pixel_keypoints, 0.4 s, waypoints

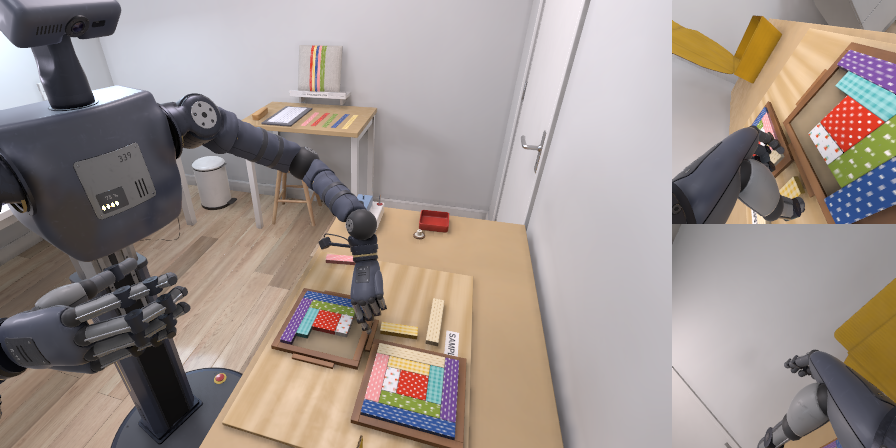R -208 57 425, 65 -46 61, 71 10 -69, 96, tips 15 -12 123, 21 106 124, 4 106 125, -13 107 122, -28 104 102. L 84 221 940, 33 81 48, 26 -57 78, 45, tips 15 -5 124, 15 -88 125, 6 -43 73, -10 -40 64, -21 -39 59. Base. Camera 751, -3 -85 -53

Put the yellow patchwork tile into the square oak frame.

R185683499 L544585516562630501560655503t500500500i500500500m500500501r500500502l500500501 B500500500
